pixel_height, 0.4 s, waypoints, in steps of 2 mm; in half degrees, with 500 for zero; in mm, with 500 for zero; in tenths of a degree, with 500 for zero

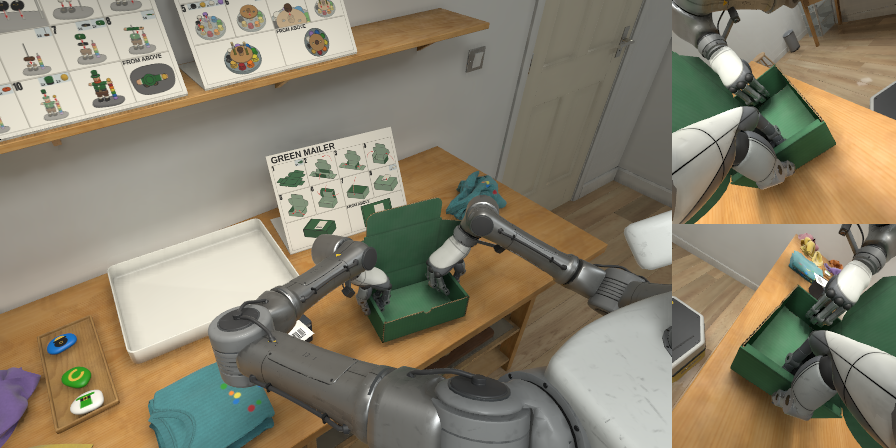R 277 914 868, 13 99 5, -92 14 -36, 4, tips 16 33 133, 25 53 134, 7 53 135, -12 53 130. L 75 907 792, -7 100 -3, -93 -7 -36, 4, tips 17 -41 133, 24 -61 134, 6 -62 133, -11 -62 130. Base. Camera 1780, -1 62 78, 100 2 0

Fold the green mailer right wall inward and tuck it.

R445287433500500500496t491529488i498494497m499494497r500497499 L371308437500500500496t502474488i499513495m500506497r500502499 B520618427
